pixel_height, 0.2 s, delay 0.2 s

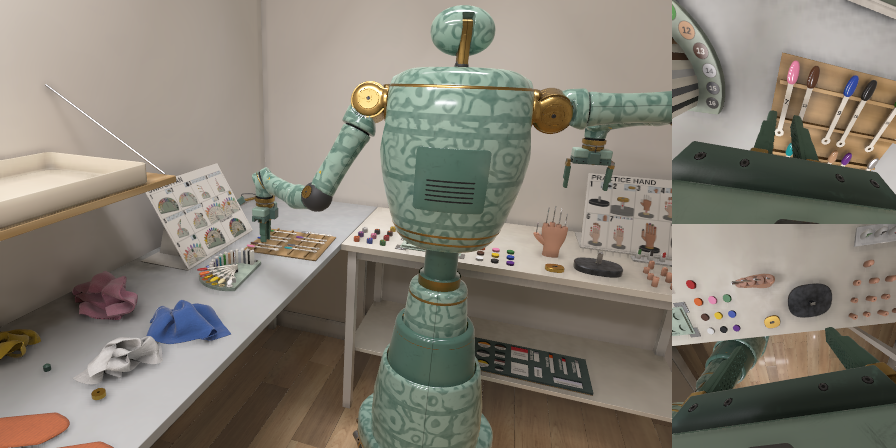R 831 362 1509, 0 100 0, 97 0 -23, 110. L -238 597 1578, -1 100 1, 30 0 95, 21. Base. Camera 654, 1 32 95, 100 -2 0

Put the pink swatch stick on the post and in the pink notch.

R584184292 L264238050501500500500 B500500500
